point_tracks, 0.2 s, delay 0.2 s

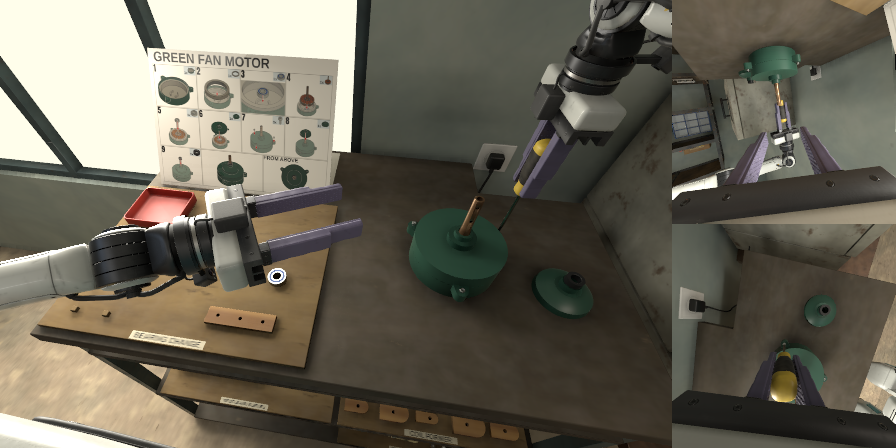R 317 -69 528, 1 65 76, -9 75 -65, 29. L 8 -18 427, 93 -22 28, -35 -70 62, 60. Base. Head 12 49. Camera 533, 0 -66 -75
0: (564.7, 116.0, 0.437)
1: (521.7, 172.1, 0.544)
2: (530.5, 191.9, 0.512)
10: (251.0, 229.7, 0.393)
11: (331.0, 190.2, 0.451)
12: (352.7, 230.5, 0.402)
base: (0.000, 0.000, 0.000)
head: (0.210, 0.851)

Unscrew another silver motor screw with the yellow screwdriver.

0: (561.7, 120.7, 0.442)
1: (522.6, 181.0, 0.540)
2: (525.1, 189.0, 0.527)
10: (251.2, 229.6, 0.393)
11: (331.1, 190.2, 0.451)
12: (352.9, 230.5, 0.402)
